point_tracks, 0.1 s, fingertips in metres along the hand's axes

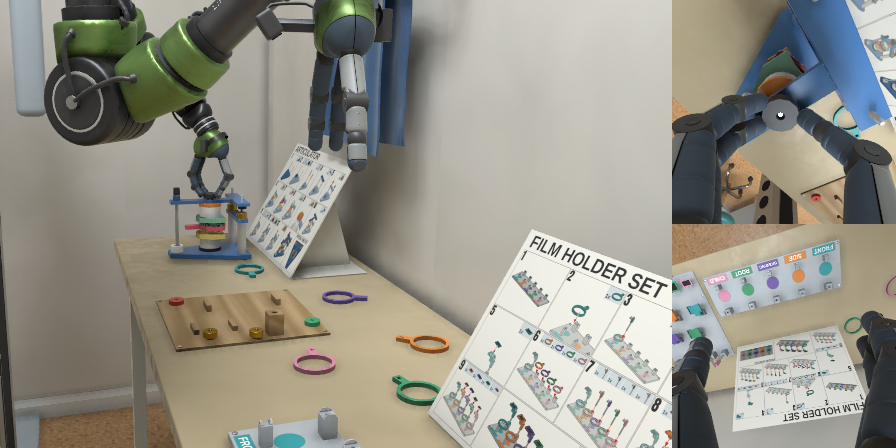R 4 -78 722, -3 97 22, -21 -22 95, 126, tips 0 -75 146, 12 74 147, -12 74 147. L -312 -82 1812, -4 97 22, 94 12 -33, 25, tips 0 20 145, 12 -22 146, -12 -22 146. Base. Camera 481, 3 -98 -22
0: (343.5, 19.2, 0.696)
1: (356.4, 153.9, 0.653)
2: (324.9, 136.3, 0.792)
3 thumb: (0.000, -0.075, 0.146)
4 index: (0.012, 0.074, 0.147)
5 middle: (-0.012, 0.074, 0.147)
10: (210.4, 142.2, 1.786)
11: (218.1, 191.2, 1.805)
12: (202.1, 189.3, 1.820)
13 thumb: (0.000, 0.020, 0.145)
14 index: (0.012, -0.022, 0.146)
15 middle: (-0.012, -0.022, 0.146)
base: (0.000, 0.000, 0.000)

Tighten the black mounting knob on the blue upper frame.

0: (343.6, 19.1, 0.696)
1: (356.4, 153.9, 0.653)
2: (324.9, 136.2, 0.792)
10: (210.5, 142.8, 1.785)
11: (214.9, 191.6, 1.804)
12: (205.6, 190.1, 1.820)
13 thumb: (0.000, 0.006, 0.139)
14 index: (0.012, -0.011, 0.143)
15 middle: (-0.012, -0.010, 0.142)
